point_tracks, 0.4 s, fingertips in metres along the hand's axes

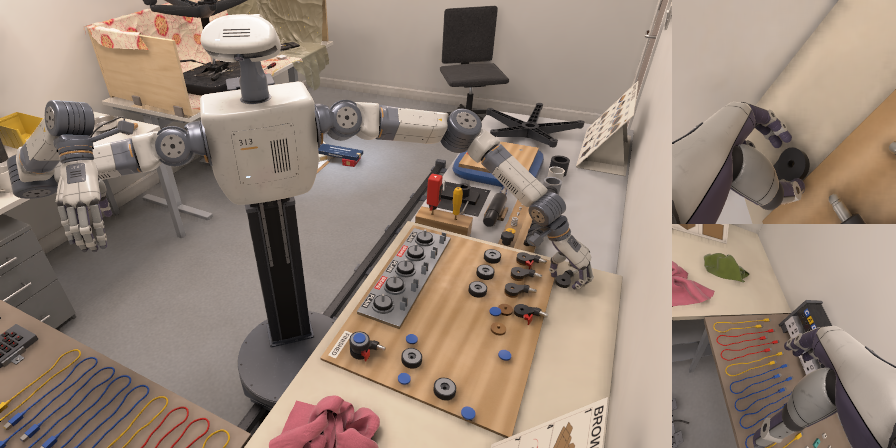R -474 6 973, 5 81 58, 25 55 -80, 96, tips 15 -12 123, 21 106 124, 4 106 125, -13 107 122, -28 104 102. L 647 155 1343, 7 74 66, -76 -40 52, 46, tips 15 -15 124, 23 -76 125, 6 -77 124, -9 -40 63, -22 -39 57. Base. Camera 959, -5 -81 -58
0: (81.2, 174.8, 0.903)
1: (106.4, 211.0, 1.019)
2: (98.3, 242.7, 0.926)
3 thumb: (0.015, -0.012, 0.123)
4 index: (0.021, 0.106, 0.124)
5 middle: (0.004, 0.106, 0.125)
6 ring: (-0.013, 0.107, 0.122)
7 little: (-0.028, 0.104, 0.102)
10: (576.4, 247.7, 1.263)
11: (553.2, 272.6, 1.360)
12: (577.0, 283.4, 1.325)
13 thumb: (0.015, -0.015, 0.124)
14 index: (0.023, -0.076, 0.125)
15 middle: (0.006, -0.077, 0.124)
16 ring: (-0.009, -0.040, 0.063)
17 little: (-0.022, -0.039, 0.057)
base: (0.000, 0.000, 0.000)

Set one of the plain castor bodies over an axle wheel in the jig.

0: (81.3, 174.9, 0.903)
1: (106.5, 211.0, 1.019)
2: (98.4, 242.8, 0.926)
10: (582.1, 250.6, 1.261)
11: (559.9, 277.0, 1.354)
12: (582.5, 285.7, 1.324)
13 thumb: (0.016, -0.021, 0.124)
14 index: (0.023, -0.075, 0.124)
15 middle: (0.006, -0.078, 0.124)
